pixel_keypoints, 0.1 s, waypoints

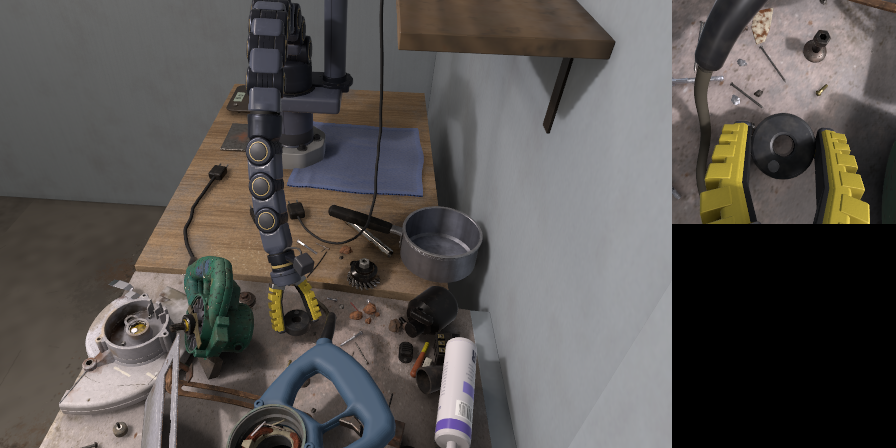R -68 160 871, 22 97 10, -91 25 -35, 43. Camera 710, 2 -77 -64

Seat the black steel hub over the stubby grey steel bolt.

R443555456474652455444668457
